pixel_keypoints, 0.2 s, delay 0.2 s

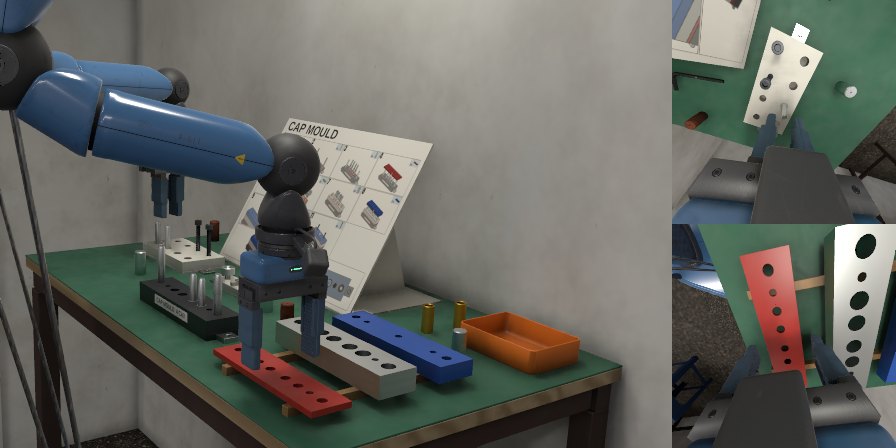R -66 152 1030, -4 98 21, 81 -9 59, 74. L -313 -26 1597, -5 98 20, -67 12 -74, 24. Base. Camera 415, 4 -98 -21

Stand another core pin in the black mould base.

R448542500 L333385500323482500342478500 B500500500
